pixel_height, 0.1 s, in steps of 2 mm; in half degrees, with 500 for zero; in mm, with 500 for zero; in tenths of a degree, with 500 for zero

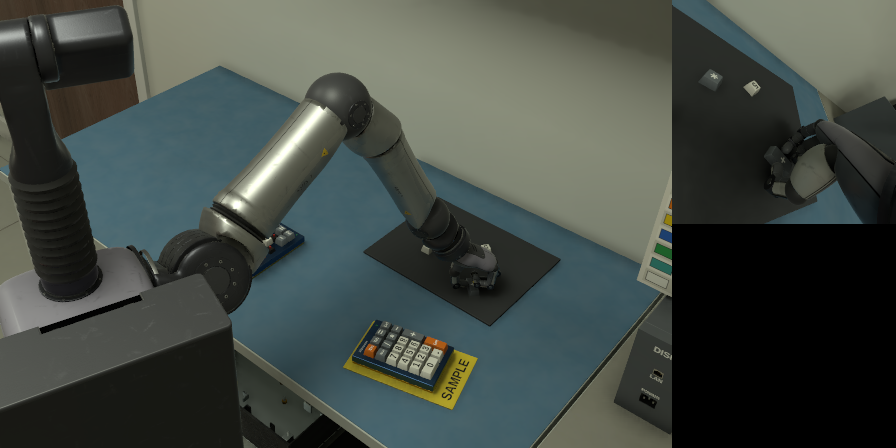R 247 979 1052, 0 100 0, 99 0 13, 8, tips 15 25 91, 15 54 92, 6 37 62, -8 34 55. Base. Camera 1787, 1 62 78, 100 -1 0

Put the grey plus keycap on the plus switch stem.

R472287404500500500494t500503500i500496500m500500499r500500500 B500500500
